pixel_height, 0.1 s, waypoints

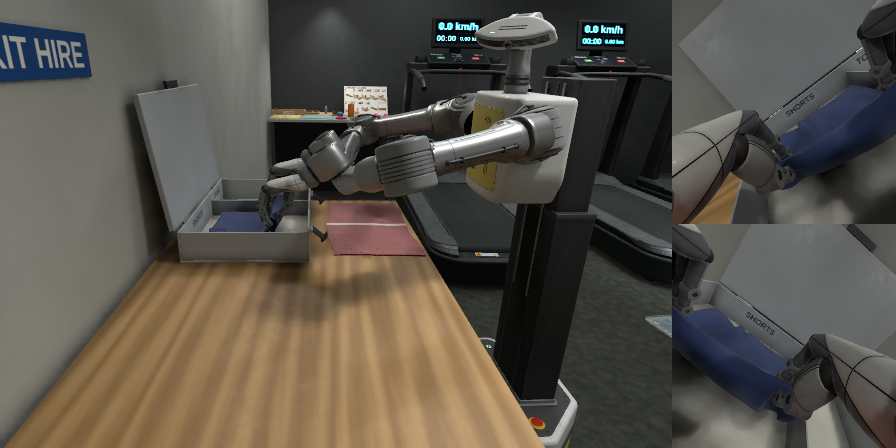R -178 396 1302, -28 96 -2, -96 -28 -5, 1, tips 16 37 134, 27 54 136, 2 55 137, -11 50 131. L -169 395 1113, -27 96 -2, 96 27 5, 2, tips 16 -37 134, 25 -56 136, 2 -55 137, -11 -50 131. Base. Camera 479, 1 34 94, 100 -2 0

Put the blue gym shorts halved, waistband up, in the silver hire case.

R277200078500500500499t504534484i492479490m504486493r500501500 L272220079501500501499t505465484i495522490m504512494r500498501 B500500499
